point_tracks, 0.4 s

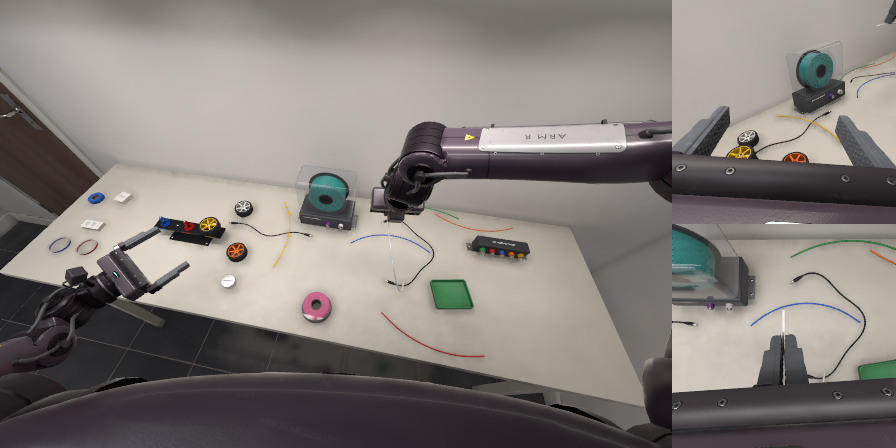R 138 -32 646, 4 18 98, 100 7 -5, 3. L -411 61 610, 66 -56 50, 70 69 -15, 110. Base. Camera 746, 0 -59 -80
0: (397.7, 197.5, 0.528)
1: (383.7, 210.2, 0.647)
2: (392.4, 210.8, 0.646)
10: (113.6, 280.8, 0.550)
11: (183.9, 266.8, 0.601)
12: (151.9, 229.3, 0.620)
base: (0.000, 0.000, 0.000)

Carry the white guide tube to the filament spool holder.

0: (360.0, 210.7, 0.588)
1: (353.9, 220.1, 0.706)
2: (361.0, 220.6, 0.705)
10: (113.8, 280.9, 0.550)
11: (184.1, 266.9, 0.601)
12: (152.2, 229.4, 0.620)
